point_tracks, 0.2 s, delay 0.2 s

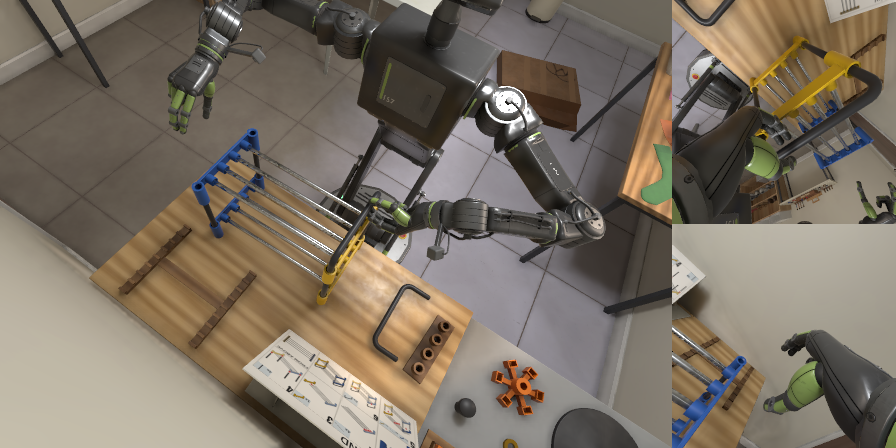R -329 -241 802, -34 72 61, -30 54 -79, 82, tips 15 -1 125, 24 95 126, 6 95 126, -10 40 66, -22 39 59. L 86 -39 819, -86 -46 23, 5 -51 -86, 26, tips 14 -26 124, 23 -67 126, 6 -67 125, -10 -41 58, -22 -41 53. Base. Camera 1037, 11 -45 -89
0: (197.6, 67.5, 0.729)
1: (205.7, 112.6, 0.842)
2: (178.3, 125.9, 0.762)
3: (0.015, -0.001, 0.125)
4: (0.024, 0.095, 0.126)
5: (0.006, 0.095, 0.126)
6: (-0.010, 0.040, 0.066)
7: (-0.022, 0.039, 0.059)
10: (418.0, 230.0, 0.792)
11: (372.9, 200.9, 0.799)
12: (370.2, 211.6, 0.838)
13: (0.014, -0.026, 0.124)
14: (0.023, -0.067, 0.126)
15: (0.006, -0.067, 0.125)
16: (-0.010, -0.041, 0.058)
17: (-0.022, -0.041, 0.053)
base: (0.000, 0.000, 0.000)

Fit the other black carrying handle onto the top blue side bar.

0: (197.4, 67.5, 0.729)
1: (205.7, 112.5, 0.843)
2: (178.2, 125.9, 0.762)
3: (0.014, -0.002, 0.125)
4: (0.024, 0.096, 0.125)
5: (0.007, 0.095, 0.126)
6: (-0.009, 0.040, 0.065)
7: (-0.021, 0.039, 0.059)
10: (426.3, 233.2, 0.788)
11: (381.0, 203.9, 0.796)
12: (377.9, 214.6, 0.835)
13: (0.015, -0.026, 0.124)
14: (0.024, -0.067, 0.125)
15: (0.007, -0.067, 0.125)
16: (-0.010, -0.040, 0.063)
17: (-0.021, -0.039, 0.058)
